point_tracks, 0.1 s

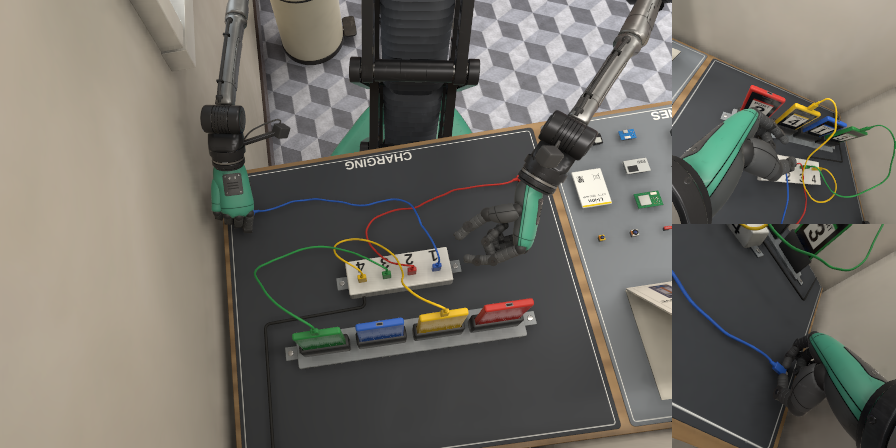R -188 -15 1118, -13 39 91, 19 91 -36, 1, tips 18 34 106, 19 57 107, 6 43 68, -10 40 60, -21 40 55. L 209 35 884, -83 34 44, -36 -93 2, 12, tips 15 -27 125, 16 -66 126, 6 -44 74, -10 -40 66, -22 -39 60. Base. Camera 1021, -10 -35 -93
0: (240.2, 189.1, 1.009)
1: (241.1, 210.7, 1.122)
2: (242.6, 220.2, 1.115)
3: (0.018, 0.034, 0.106)
4: (0.019, 0.057, 0.107)
5: (0.006, 0.043, 0.068)
6: (-0.010, 0.040, 0.060)
7: (-0.021, 0.040, 0.055)
10: (541.6, 219.4, 0.831)
11: (462.8, 235.5, 0.885)
12: (470.3, 254.4, 0.884)
13: (0.015, -0.027, 0.125)
14: (0.016, -0.066, 0.126)
15: (0.006, -0.044, 0.074)
16: (-0.010, -0.040, 0.066)
17: (-0.022, -0.039, 0.060)
base: (0.000, 0.000, 0.000)

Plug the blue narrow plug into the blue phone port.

0: (243.1, 184.0, 0.983)
1: (245.9, 206.6, 1.097)
2: (247.5, 215.8, 1.090)
3: (0.018, 0.038, 0.104)
4: (0.019, 0.054, 0.106)
5: (0.006, 0.043, 0.065)
6: (-0.010, 0.041, 0.057)
7: (-0.021, 0.040, 0.053)
10: (542.7, 207.3, 0.817)
11: (463.6, 222.1, 0.878)
12: (470.0, 241.7, 0.874)
14: (0.015, -0.066, 0.126)
17: (-0.021, -0.039, 0.060)
